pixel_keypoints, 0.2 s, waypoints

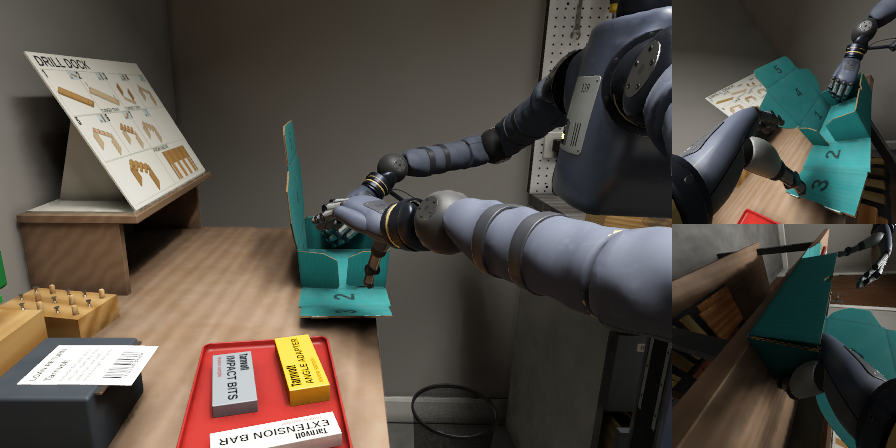R -4 36 1118, -72 64 28, -8 32 -94, 5, tips 12 37 123, 21 57 124, 4 58 124, -13 58 122, -28 59 109. L 24 40 745, -34 63 70, 45 76 -47, 96, tips 15 9 124, 21 -102 125, 4 -103 125, -13 -103 122, -28 -103 103. Base. Camera 339, 0 -96 -27

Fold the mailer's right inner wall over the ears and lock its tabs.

R537480504498527500497531506t504513496i500495498m500498500r500498499l500500500 L542457513528577514495499506t500493502i500505501m500502501r500504500l500503501 B500500500
